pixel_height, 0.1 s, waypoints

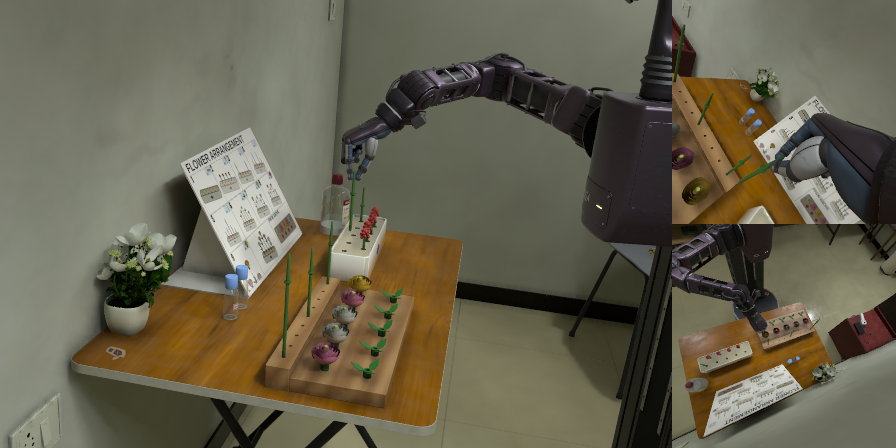R 61 349 1377, -9 100 -1, -98 -9 -15, 0, tips 13 32 105, 14 46 106, 5 36 57, -9 35 51, -18 34 47. Base. Camera 616, 2 31 95, 100 -7 0

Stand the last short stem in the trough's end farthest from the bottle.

R351174246499501500500t501505499i501495498m500500500r501499501l500500500 B500500500
